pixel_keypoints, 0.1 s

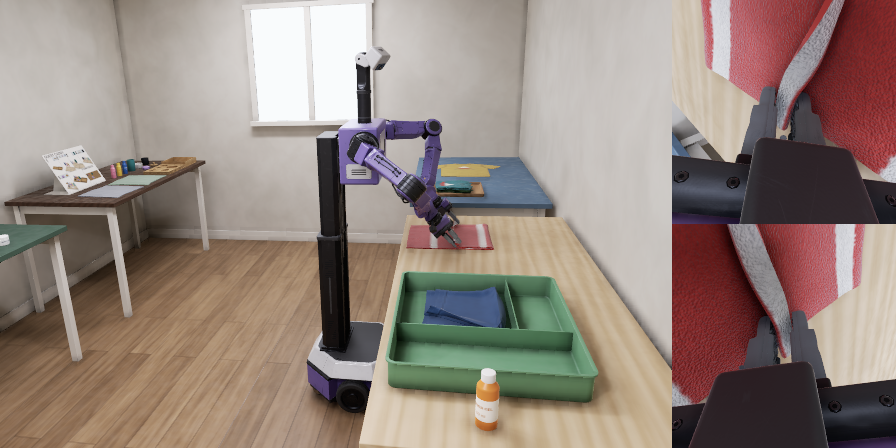R 526 80 2386, 70 71 9, 69 -64 -34, 16. L 579 -6 2656, 70 71 9, -69 64 34, 16. Base. Camera 831, -4 -95 -30

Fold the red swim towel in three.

R601495499616529500625519498 L602468499614500500622490498 B500500500
